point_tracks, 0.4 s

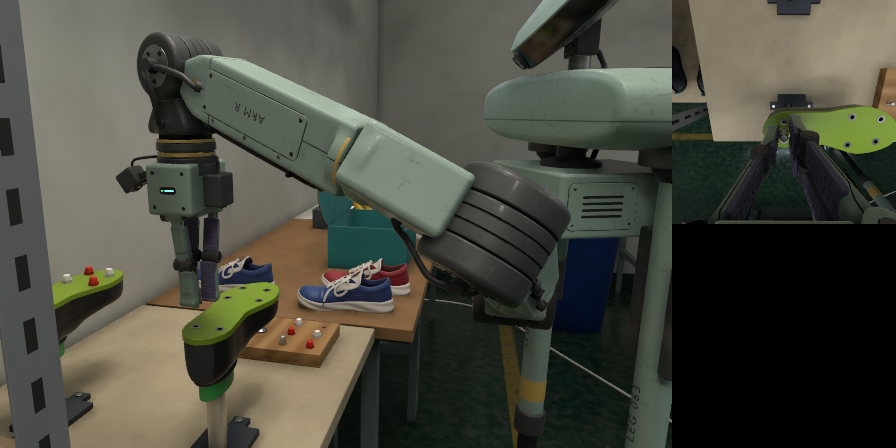R -164 75 605, 0 98 21, 25 -20 95, 12. Camera 420, 0 -98 -21
0: (187.9, 184.9, 0.580)
1: (186.5, 292.1, 0.590)
2: (200.6, 283.2, 0.620)

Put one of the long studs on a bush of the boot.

0: (187.1, 193.4, 0.582)
1: (186.5, 299.4, 0.594)
2: (198.7, 291.5, 0.620)
